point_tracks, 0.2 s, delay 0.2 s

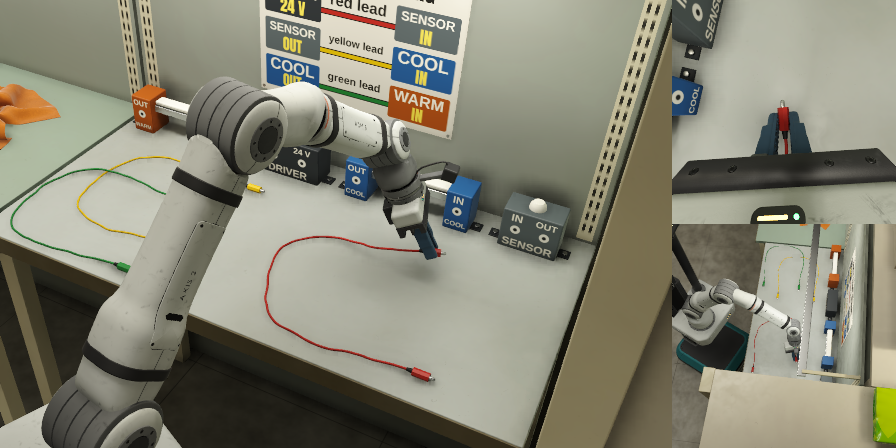R 164 42 1353, 39 77 51, -15 60 -79, 12. Camera 917, 4 -79 -61
0: (405.3, 193.2, 1.292)
1: (429.7, 241.5, 1.365)
2: (428.6, 253.1, 1.340)

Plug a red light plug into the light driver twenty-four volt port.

0: (355.0, 172.0, 1.312)
1: (376.9, 215.4, 1.399)
2: (380.5, 222.0, 1.384)
